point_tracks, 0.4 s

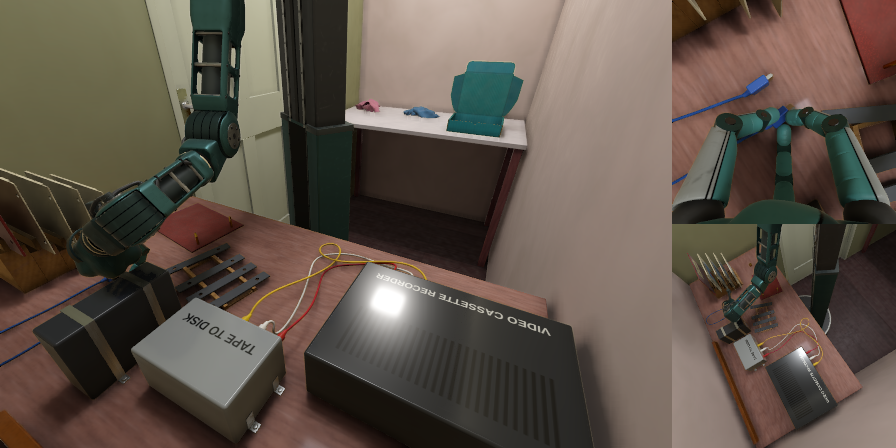R -420 105 613, -24 52 82, 97 12 20, 11, tips 0 -15 152, 10 6 150, -13 7 151. Base. Camera 438, 1 -85 -52
0: (104.9, 247.6, 0.515)
1: (119.3, 273.9, 0.610)
2: (136.1, 275.3, 0.616)
3: (0.000, -0.015, 0.152)
4: (0.010, 0.006, 0.150)
5: (-0.013, 0.007, 0.151)
base: (0.000, 0.000, 0.000)

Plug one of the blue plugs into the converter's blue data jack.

0: (111.9, 231.8, 0.534)
1: (123.7, 275.0, 0.610)
2: (141.8, 275.0, 0.615)
4: (0.012, 0.007, 0.150)
